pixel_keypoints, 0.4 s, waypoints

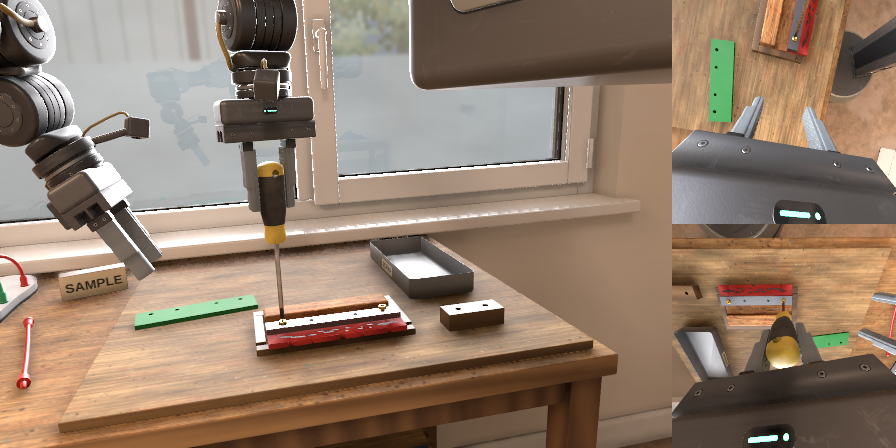R -80 -31 602, 5 97 23, -91 14 -39, 33. L -229 43 586, 52 81 29, 20 21 -96, 56. Camera 1048, -5 -97 -23

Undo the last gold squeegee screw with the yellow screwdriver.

R430313500446461479430461522 L245426500
